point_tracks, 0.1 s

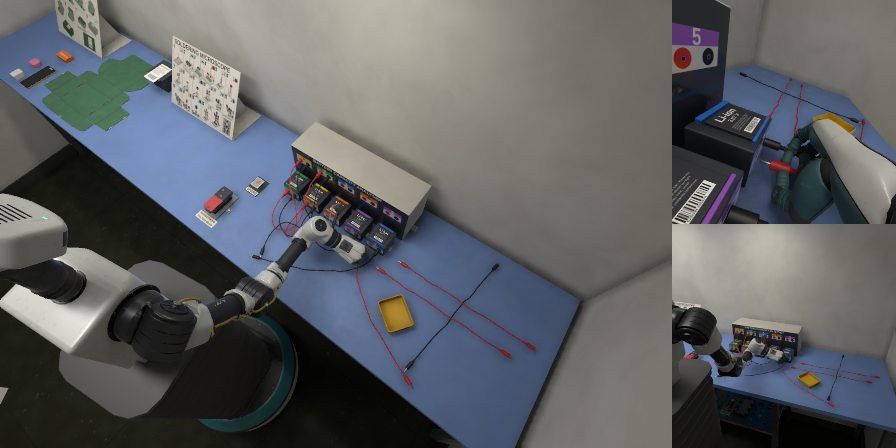R 107 108 1289, 47 32 82, 72 41 -57, 2, tips 18 35 106, 19 56 108, 6 46 62, -10 43 55, -22 42 50. Base. Camera 1207, -3 -49 -87
0: (350.1, 243.6, 1.190)
1: (362.1, 251.3, 1.295)
2: (366.6, 254.0, 1.283)
3: (0.018, 0.035, 0.106)
4: (0.019, 0.056, 0.108)
5: (0.006, 0.046, 0.062)
6: (-0.010, 0.043, 0.055)
7: (-0.022, 0.042, 0.050)
base: (0.000, 0.000, 0.000)

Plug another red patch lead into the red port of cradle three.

0: (351.3, 242.2, 1.193)
1: (363.3, 250.2, 1.297)
2: (367.5, 252.7, 1.286)
3: (0.019, 0.041, 0.103)
4: (0.021, 0.049, 0.104)
6: (-0.010, 0.043, 0.056)
